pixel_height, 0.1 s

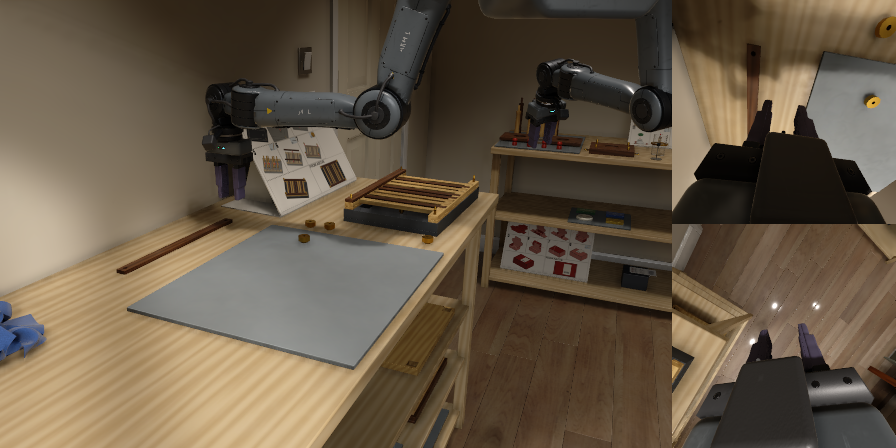R 592 325 1696, 6 94 35, 93 -18 32, 40. L -235 370 1291, 1 100 0, 89 -1 -45, 34. Base. Camera 469, 0 32 95, 100 0 0

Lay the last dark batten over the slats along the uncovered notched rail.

R539140144 L210195100500499501500 B500500500
